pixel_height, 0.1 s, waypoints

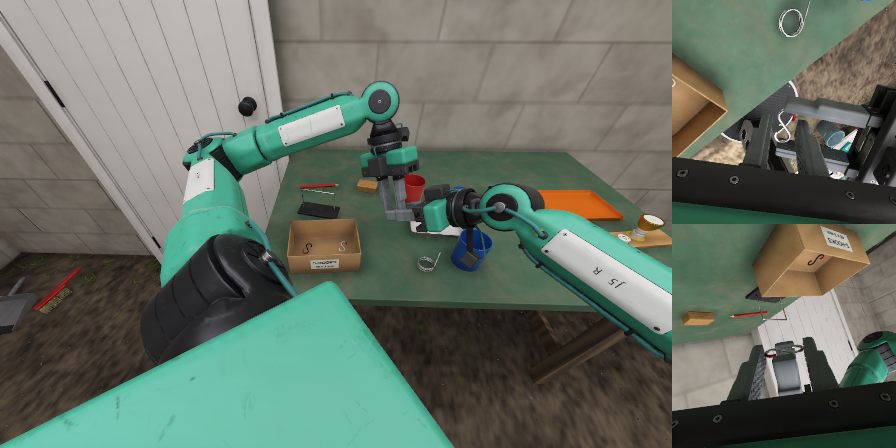R 133 358 426, -64 52 57, -72 -15 -67, 39. L 125 354 435, 20 89 -41, 66 -44 -61, 24. Camera 549, 0 68 73, 100 0 0

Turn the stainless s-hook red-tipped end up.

R397211191501500499495 L394206195500500500500
